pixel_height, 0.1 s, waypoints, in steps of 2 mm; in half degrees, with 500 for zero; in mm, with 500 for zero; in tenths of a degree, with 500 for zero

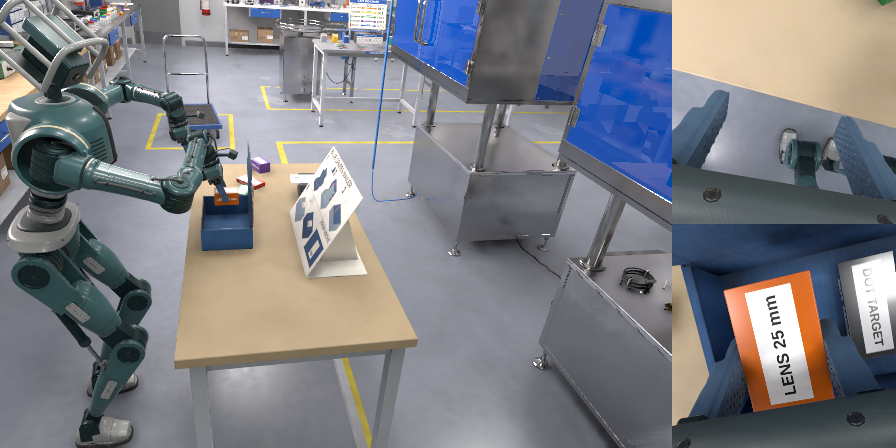R -324 750 1513, 34 94 7, 21 0 -98, 51. L -497 711 1753, 26 96 7, 25 0 -97, 80. Base. Camera 1686, 4 48 87, 100 -7 0

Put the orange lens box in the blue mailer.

R224199459500500500490 L190154488 B500500500
